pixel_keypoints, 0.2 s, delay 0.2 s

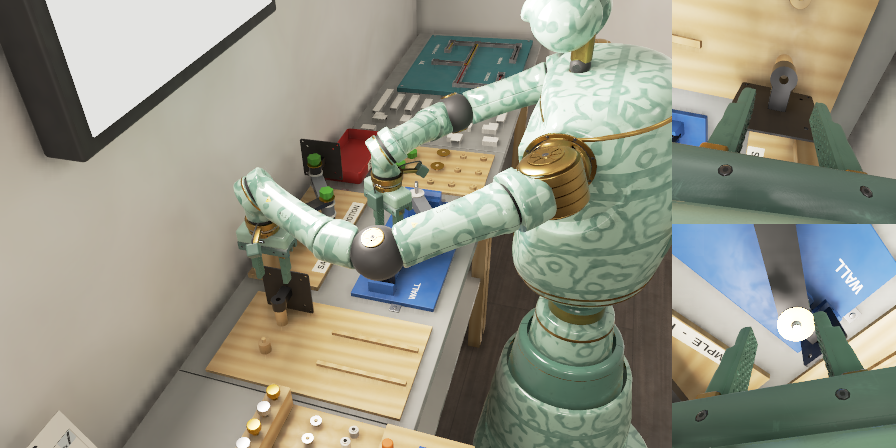R 119 12 1473, 7 80 59, 58 45 -68, 52. L -131 105 1362, 9 80 60, -93 -15 34, 50. Base. Camera 1018, -8 -80 -59

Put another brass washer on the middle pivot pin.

R562398543552454541572473542 L428505500 B500500500
